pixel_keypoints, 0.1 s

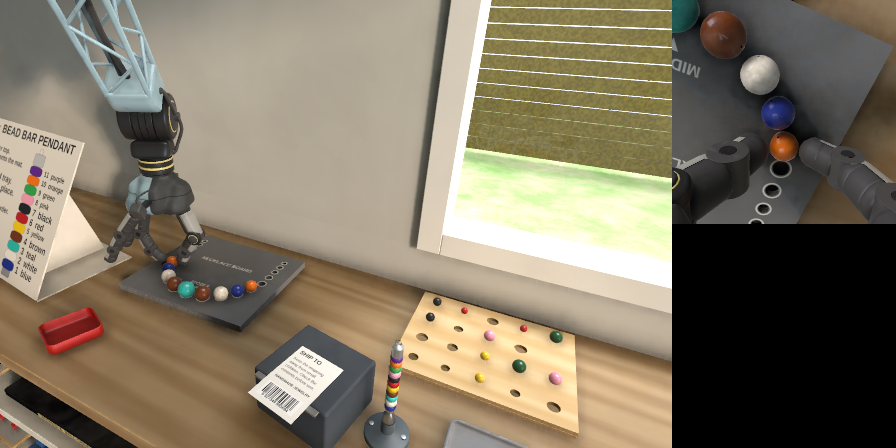R -337 60 835, -4 89 45, -99 -8 7, 22, tips 0 -24 176, 30 109 169, 0 21 179, -30 111 168. Camera 480, 3 -90 -44

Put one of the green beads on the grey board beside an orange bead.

R325450491348534491320530492t500491500i500511492m500509500r500509493
